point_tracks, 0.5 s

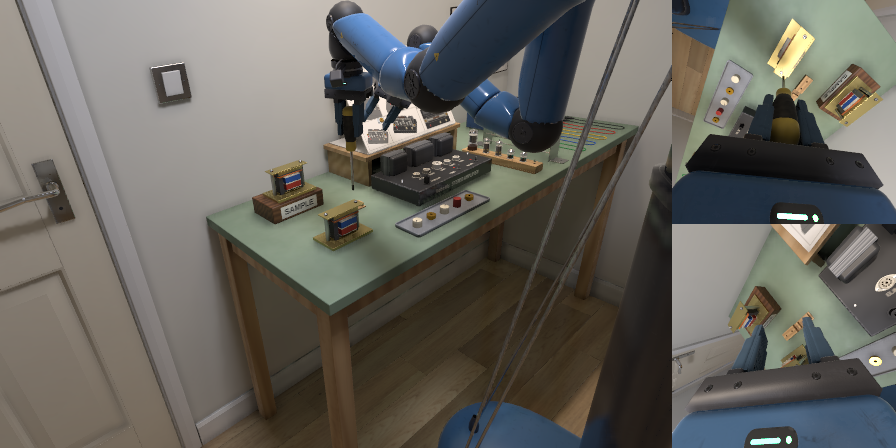R 104 -271 1133, -42 62 66, 90 32 28, 50. L 32 -214 987, 5 86 51, -89 -19 41, 30. Base. Camera 538, -7 -88 -47
0: (399.0, 80.1, 1.054)
1: (362.9, 113.5, 1.123)
2: (386.7, 124.0, 1.143)
10: (347.1, 73.7, 0.927)
11: (339.4, 127.5, 0.998)
12: (359.4, 129.6, 0.977)
base: (0.000, 0.000, 0.000)

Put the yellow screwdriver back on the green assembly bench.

0: (395.1, 86.1, 0.982)
1: (349.4, 118.4, 1.013)
2: (372.5, 138.0, 1.019)
10: (351.5, 84.8, 0.862)
11: (343.2, 137.4, 0.942)
12: (352.4, 137.7, 0.943)
